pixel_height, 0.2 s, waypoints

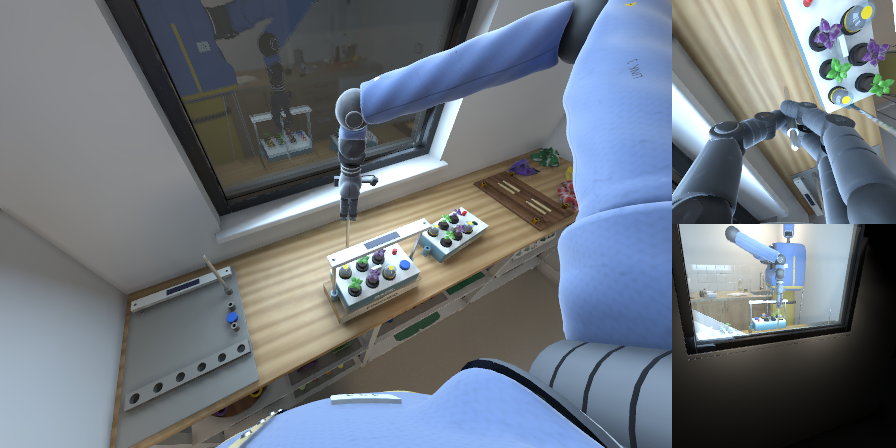R 42 583 582, 0 100 -1, -8 -1 -100, 0, tips 0 -8 175, 15 4 177, -15 7 177. Base. Camera 885, 0 74 67, 100 0 0

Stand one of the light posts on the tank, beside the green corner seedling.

R362208302500500499500t500503498i500497499m500498499 B500500500
